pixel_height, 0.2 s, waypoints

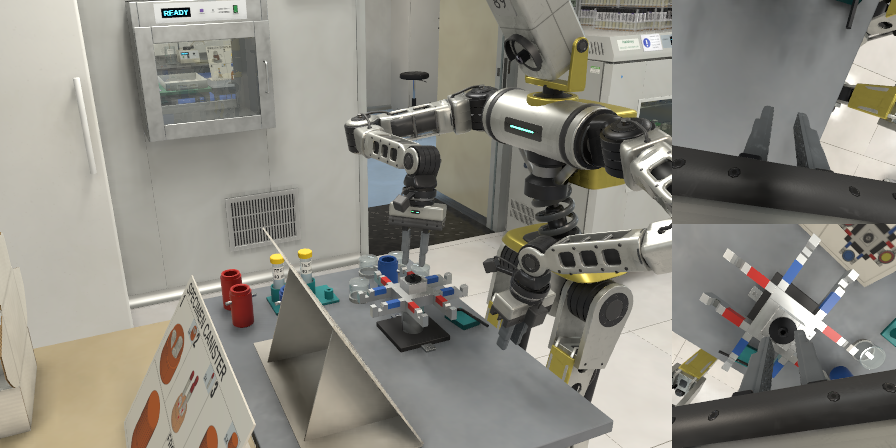R 146 546 1185, -8 99 -14, -95 -3 32, 24. L 317 657 1040, -13 96 24, 87 0 49, 24. Base. Camera 722, -1 36 93, 100 3 0

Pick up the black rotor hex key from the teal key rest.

R413254184488470509500 L506333064500499501500 B500500500
